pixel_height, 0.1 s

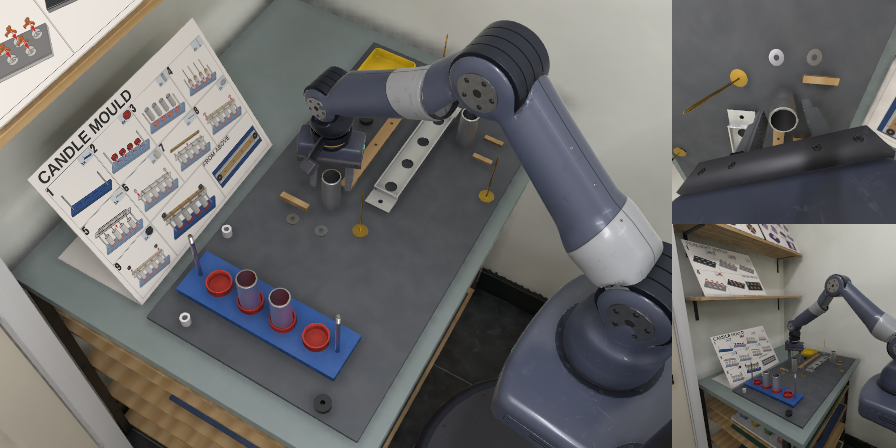R 2 1084 823, 0 100 0, -99 0 16, 52. Base. Camera 1166, 1 83 56, 100 -1 0

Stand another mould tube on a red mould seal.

R330180081500500500479 B500500500
